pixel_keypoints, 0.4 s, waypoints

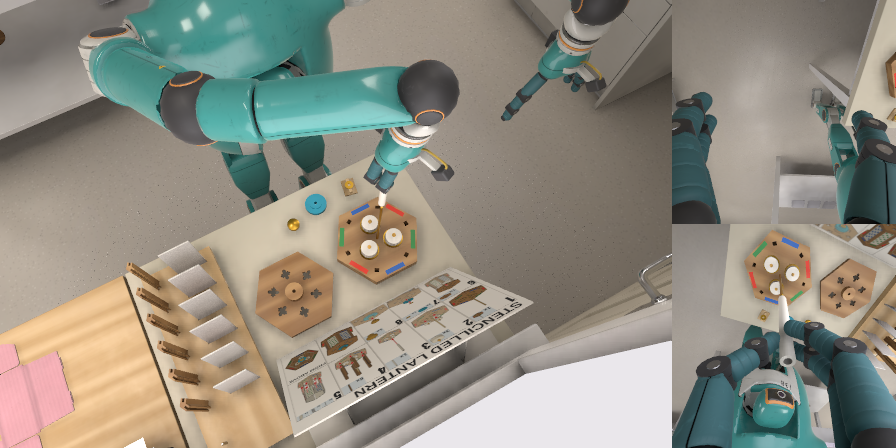R 83 -81 789, -10 31 95, -63 72 -30, 2, tips 0 -11 145, 12 8 146, -12 8 146. L 386 -238 916, 3 36 93, -88 45 -14, 126, tips 0 75 145, 12 -74 147, -12 -74 147. Base. Camera 1885, -3 -36 -93

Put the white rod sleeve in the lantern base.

R567377513553423510547434512t500504499i500497499m500497498 L729245500671334500734286500 B500500500
